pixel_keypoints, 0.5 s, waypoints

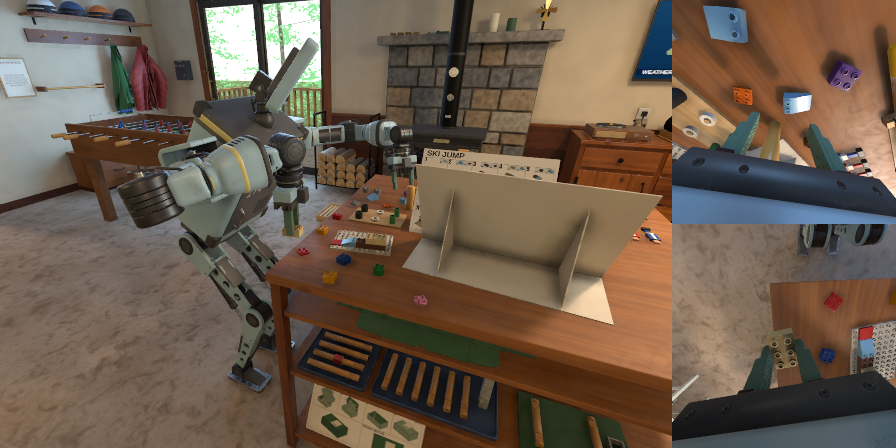R -114 10 892, 1 90 43, 22 -43 88, 31. L 281 -161 1410, 8 98 20, 94 -15 31, 66. Base. Camera 540, 0 -90 -43

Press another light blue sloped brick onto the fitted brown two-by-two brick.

R453440500455506515457501485 L565410512576450516561455506 B500500500
